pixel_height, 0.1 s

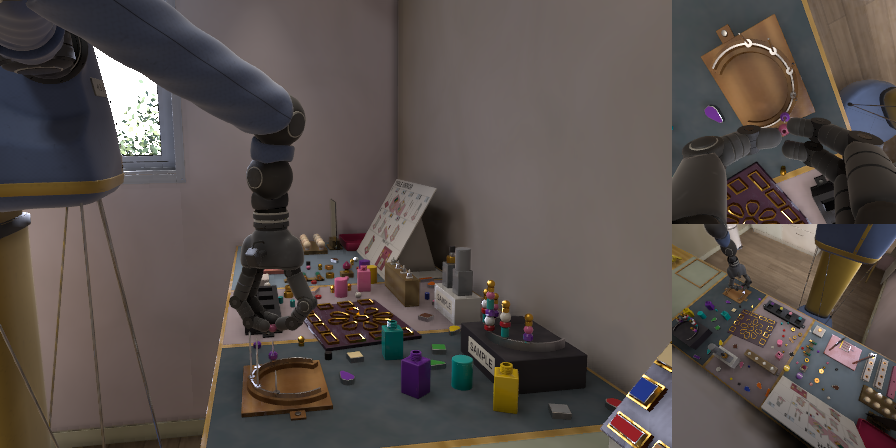R -111 315 862, 0 100 -1, -94 0 35, 3, tips 0 -15 159, 15 12 160, -15 9 159. Camera 393, 0 15 99, 100 1 0

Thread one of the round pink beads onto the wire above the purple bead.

R273334067500500500498t500501499i500498499m500500500
